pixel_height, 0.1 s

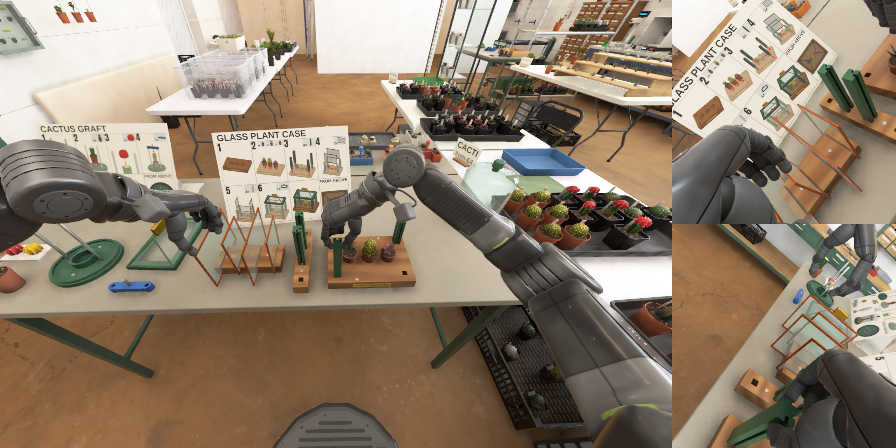R 7 387 335, -5 100 -1, -100 -5 -4, 5, tips 15 34 124, 15 64 125, 6 45 63, -10 43 56, -22 42 51. L -266 336 307, 0 100 0, -32 0 -95, 48, tips 15 -15 124, 21 -78 126, 4 -78 126, -12 -78 122, -28 -81 109. Base. Head -1 40. Camera 537, 0 69 72, 100 0 0

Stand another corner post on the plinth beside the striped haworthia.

R338244149500500500501t500500500i500502500r500500500l500500500 L203237202500500500501t500500500i500500500r500500500l500500500 E500500
